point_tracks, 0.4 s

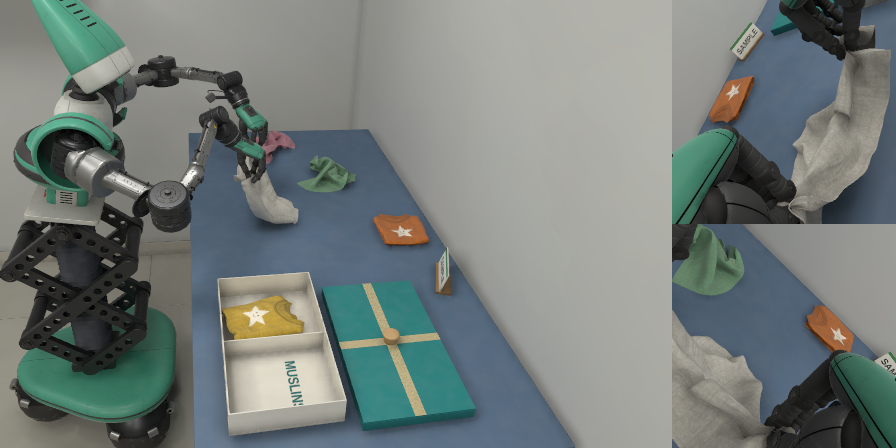R -250 -142 1759, -6 85 52, 93 -13 33, 0, tips 14 39 125, 22 50 126, 5 50 126, -13 47 122, -27 49 109. L -274 -242 1917, -7 85 52, -80 -36 48, 0, tips 14 -41 124, 22 -50 126, 2 -49 124, -13 -47 122, -27 -49 109. Base. Camera 990, 7 -85 -52
0: (249.9, 137.3, 1.697)
1: (247.1, 175.3, 1.756)
2: (253.7, 174.5, 1.763)
3: (0.014, 0.039, 0.125)
4: (0.022, 0.050, 0.126)
5: (0.005, 0.050, 0.126)
6: (-0.013, 0.047, 0.122)
7: (-0.027, 0.049, 0.109)
10: (249.9, 112.4, 1.855)
11: (247.6, 146.8, 1.922)
12: (252.2, 148.7, 1.913)
13: (0.014, -0.041, 0.124)
14: (0.022, -0.050, 0.126)
15: (0.002, -0.049, 0.124)
16: (-0.013, -0.047, 0.122)
17: (-0.027, -0.049, 0.109)
base: (0.000, 0.000, 0.000)

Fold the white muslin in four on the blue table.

0: (259.8, 118.3, 1.659)
1: (256.5, 157.7, 1.719)
2: (263.2, 157.0, 1.726)
3: (0.021, 0.080, 0.100)
4: (0.018, 0.025, 0.113)
5: (0.005, 0.038, 0.119)
7: (-0.027, 0.050, 0.109)
10: (254.3, 94.1, 1.816)
11: (251.7, 129.9, 1.883)
12: (256.6, 131.7, 1.874)
13: (0.021, -0.079, 0.101)
14: (0.018, -0.026, 0.113)
15: (0.005, -0.040, 0.119)
16: (-0.013, -0.048, 0.122)
